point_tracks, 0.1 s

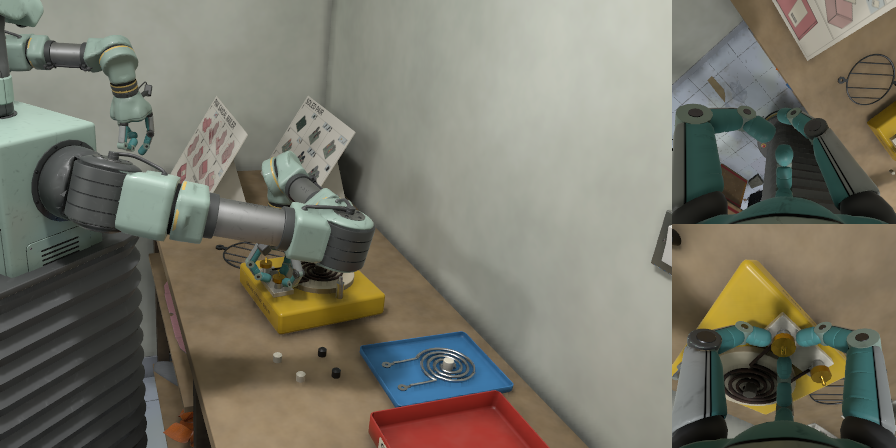R -120 119 1392, -8 91 40, -67 -35 65, 31, tips 0 -24 132, 20 11 133, -20 12 132. L -475 -182 1616, 5 80 59, 97 -19 17, 10, tips 0 -1 147, 16 -9 108, -17 -9 108. Base. Camera 756, 8 -91 -40
0: (280.5, 227.8, 1.344)
1: (285.2, 284.8, 1.375)
2: (270.2, 275.1, 1.409)
3: (0.000, -0.024, 0.132)
4: (0.020, 0.011, 0.133)
5: (-0.020, 0.012, 0.132)
10: (128.2, 103.4, 1.545)
11: (146.2, 147.3, 1.619)
12: (133.8, 149.4, 1.614)
13: (0.000, -0.001, 0.147)
14: (0.016, -0.009, 0.108)
15: (-0.017, -0.009, 0.108)
base: (0.000, 0.000, 0.000)

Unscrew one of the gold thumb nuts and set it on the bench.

0: (280.7, 228.1, 1.344)
1: (278.6, 286.2, 1.368)
2: (277.1, 274.4, 1.415)
3: (0.000, -0.025, 0.132)
4: (0.020, 0.012, 0.133)
10: (128.3, 103.4, 1.545)
11: (146.2, 147.3, 1.619)
12: (133.7, 149.4, 1.614)
14: (0.016, -0.010, 0.109)
